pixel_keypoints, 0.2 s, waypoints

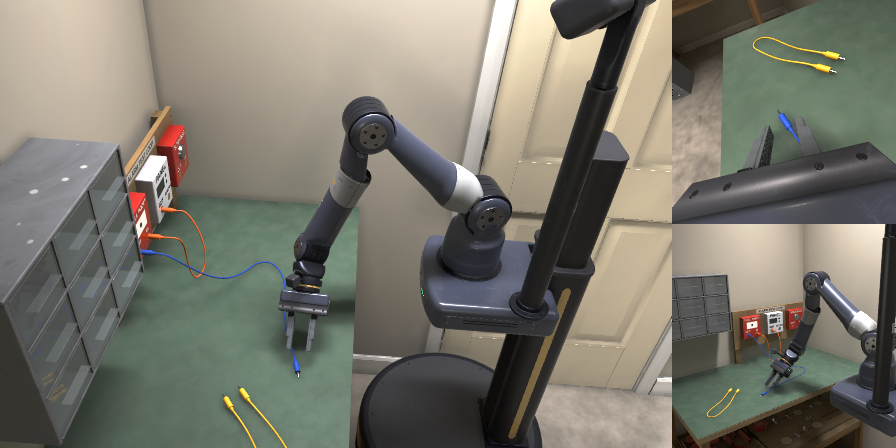R -84 276 1332, -12 97 -20, -99 -11 6, 34. Base. Camera 1065, 4 -80 -60

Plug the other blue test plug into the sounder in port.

R467629498472709497449705497 B500500500
